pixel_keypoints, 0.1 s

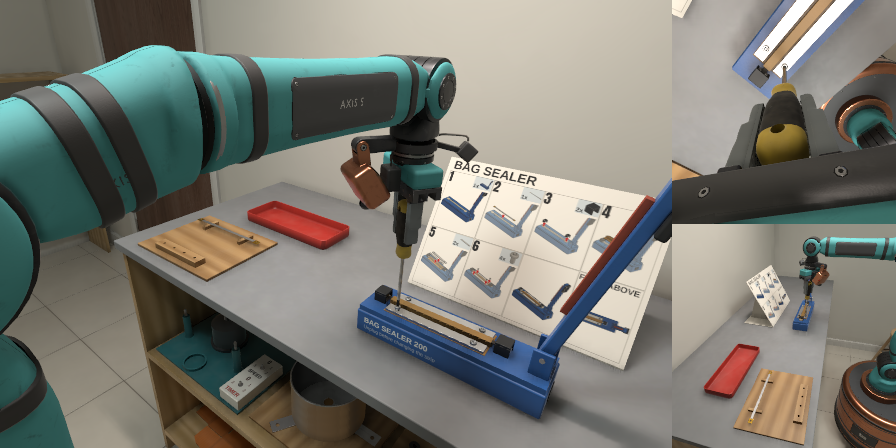R 113 11 678, -1 90 43, 31 42 -86, 31. Base. Camera 518, 2 -91 -42

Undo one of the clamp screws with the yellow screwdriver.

R575391493567495475571503513
